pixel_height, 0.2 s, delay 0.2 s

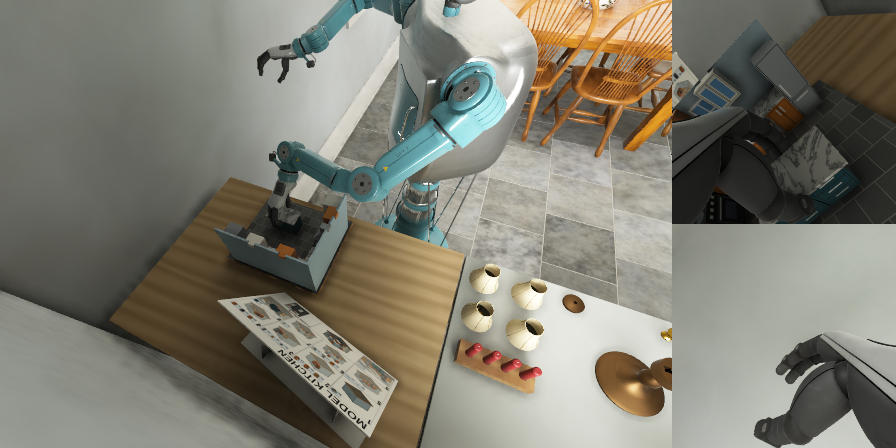R -287 615 1122, -52 85 -1, -85 -52 -1, 56, tips 15 11 124, 24 82 126, 6 82 125. L -232 820 611, -1 100 1, 42 0 91, 53, tips 16 -11 124, 24 -79 125, 6 -79 125. Base. Camera 917, -5 82 56, 100 6 0

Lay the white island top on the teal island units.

R270074302500500500501t500500500i500501500m500500500 L282212102500500500507t500503500i500496500m500497500 B500500500
